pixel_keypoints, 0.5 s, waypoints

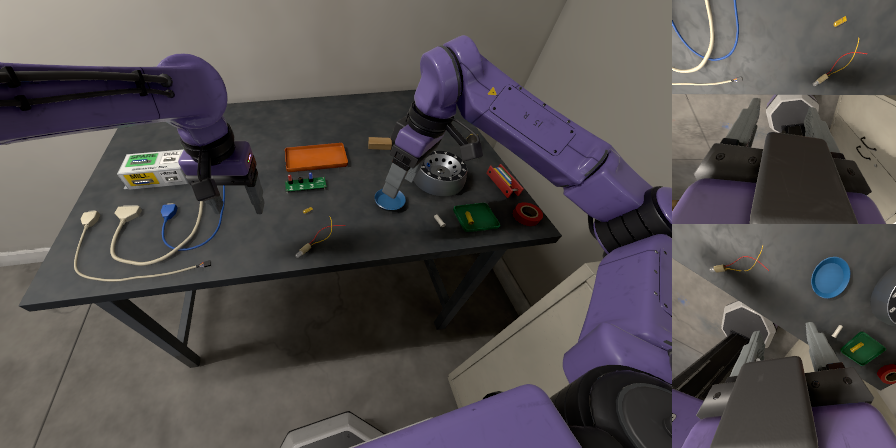R 126 -83 579, -18 63 75, 62 -52 59, 61. L -175 -35 528, 2 58 81, 100 0 -3, 65. Camera 567, 0 -63 -77

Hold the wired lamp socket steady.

R555376560528466537534438539 L398427551438498536401489554
